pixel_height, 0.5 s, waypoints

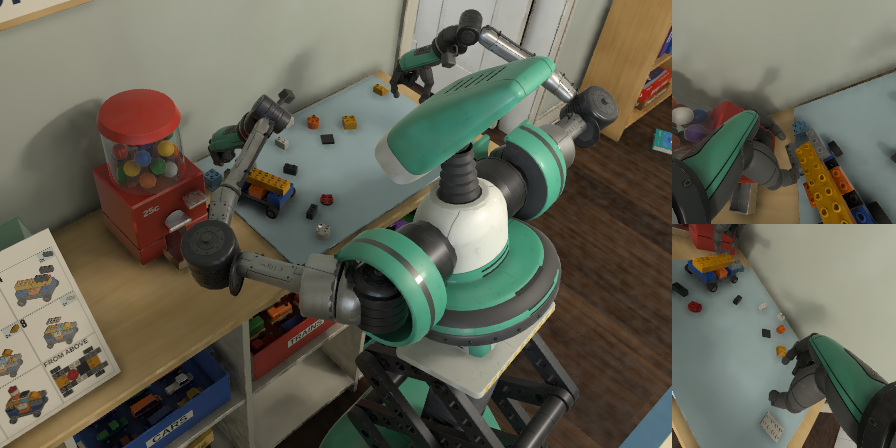R 233 963 1349, 2 100 -1, -94 2 33, 29, tips 15 16 124, 15 77 125, 7 43 74, -10 40 66, -21 39 59. L -163 1041 1161, 0 100 0, 90 1 -44, 32, tips 14 -14 124, 15 -78 125, 6 -44 63, -10 -43 57, -22 -41 52. Base. Camera 1140, 5 72 69, 100 -6 0

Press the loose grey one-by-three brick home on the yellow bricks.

R408095177500500500501t500500500m500501499r500500499l500500499 L238156112500500500488t500492500i500508500m500501511r500503509l501503508 B500500500
